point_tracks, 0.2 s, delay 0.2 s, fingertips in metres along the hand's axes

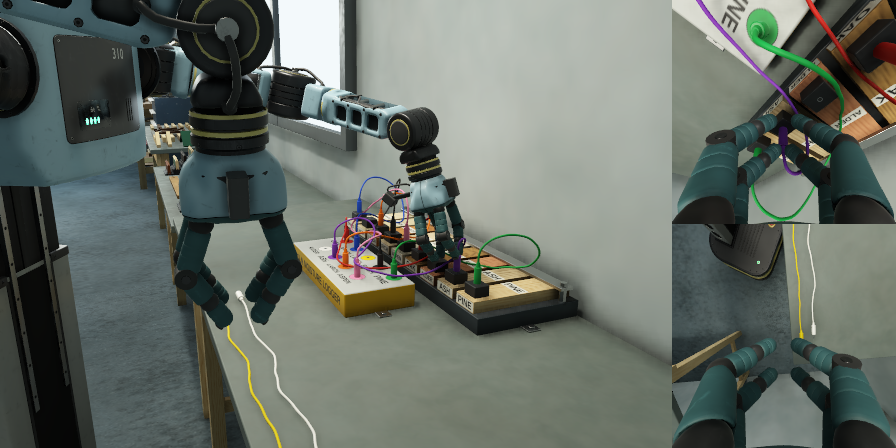R -83 65 486, -1 94 35, 97 -8 24, 14, tips 19 -15 131, 19 15 131, -19 15 132, -19 -15 131. L 194 47 991, 28 95 11, 50 -24 83, 14, tips 19 15 131, 19 -15 131, -19 -10 131, -19 8 130. Base. Camera 419, -2 -96 -27
0: (230.7, 162.3, 0.444)
1: (218.1, 300.4, 0.482)
2: (257.9, 296.0, 0.490)
3 thumb: (0.019, -0.015, 0.131)
4 index: (0.019, 0.015, 0.131)
5 middle: (-0.019, 0.015, 0.132)
6 ring: (-0.019, -0.015, 0.131)
10: (427.3, 184.3, 0.978)
11: (448.7, 247.4, 1.005)
12: (442.1, 252.8, 0.977)
13 thumb: (0.019, 0.015, 0.131)
14 index: (0.019, -0.015, 0.131)
15 middle: (-0.019, -0.010, 0.131)
16 ring: (-0.019, 0.008, 0.130)
base: (0.000, 0.000, 0.000)

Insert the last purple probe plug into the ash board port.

0: (230.4, 162.4, 0.444)
1: (217.8, 300.6, 0.482)
2: (257.7, 296.1, 0.490)
3 thumb: (0.019, -0.015, 0.132)
5 middle: (-0.019, 0.016, 0.132)
6 ring: (-0.019, -0.016, 0.131)
10: (427.4, 181.9, 0.977)
11: (448.7, 245.1, 1.004)
12: (442.2, 250.5, 0.976)
13 thumb: (0.019, 0.015, 0.132)
15 middle: (-0.019, -0.018, 0.131)
16 ring: (-0.019, 0.018, 0.131)
